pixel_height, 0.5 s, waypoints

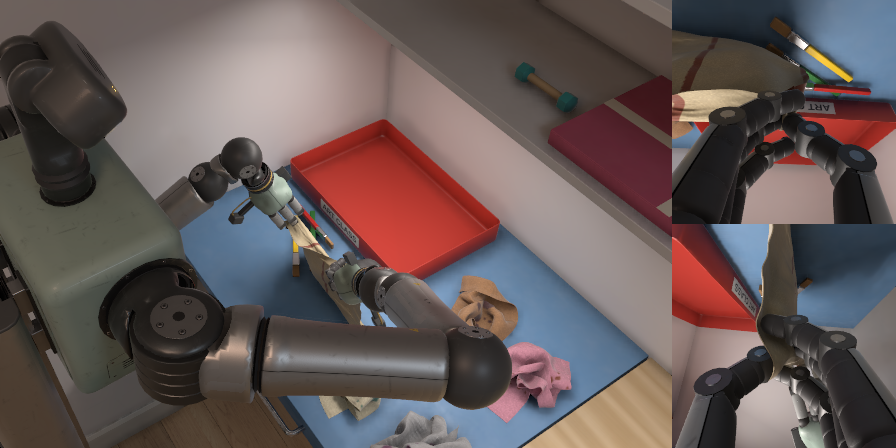R 23 1163 966, -25 67 70, -86 18 -48, 0, tips 0 -4 142, 23 -8 143, 0 9 150, -23 -7 143. L -94 1163 1124, 32 91 25, -57 -2 82, 0, tips 0 8 144, 23 6 143, 0 -8 149, -23 4 144. Base. Camera 1349, 0 73 69, 100 -1 0

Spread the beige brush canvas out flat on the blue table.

R331290153500500500500t500510495i500500500m500482492r500500500 L276232153500500501500t500487493i500499500m500515494r500500500 B500500500
